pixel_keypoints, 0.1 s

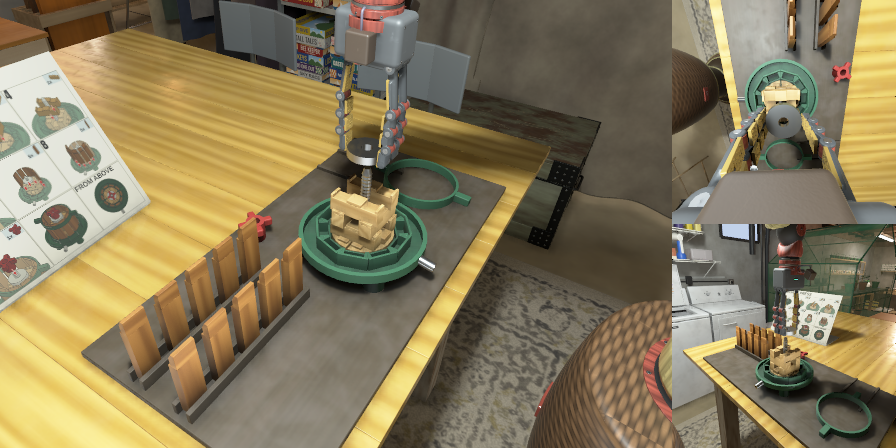R 44 -116 682, -3 77 63, -85 -36 40, 55. Camera 558, 2 -78 -63

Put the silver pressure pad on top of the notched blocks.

R537255495551390497511371492
